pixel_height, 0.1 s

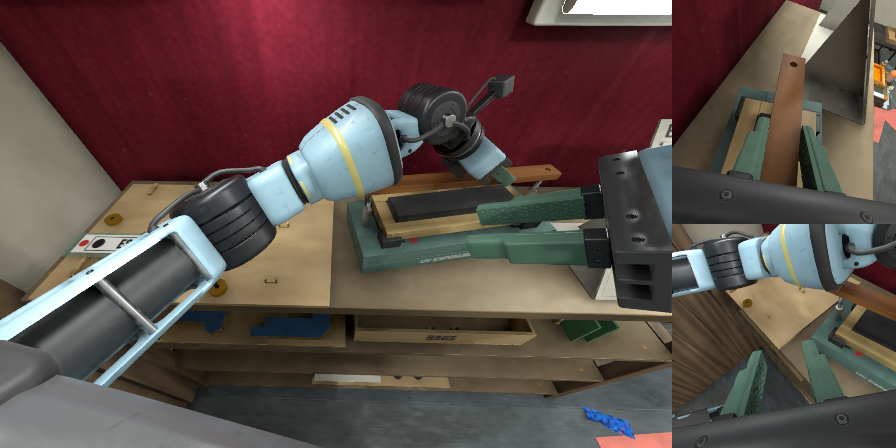R 139 170 152, -70 58 43, 53 1 85, 36. L 297 269 378, 81 57 14, 17 1 -99, 29. Base. Camera 427, 0 73 68, 100 0 0

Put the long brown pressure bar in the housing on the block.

R488228257 L499172156499500501490 B500500500
